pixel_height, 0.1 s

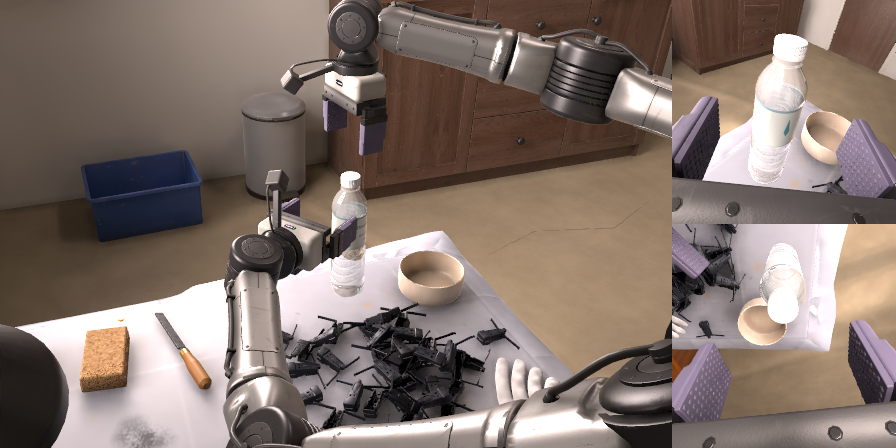R 34 419 964, 0 100 0, -52 0 86, 94. L -13 533 885, 52 6 85, 86 0 -52, 94. Base. Camera 722, 1 52 85, 100 -2 0

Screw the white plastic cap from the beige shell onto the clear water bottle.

done
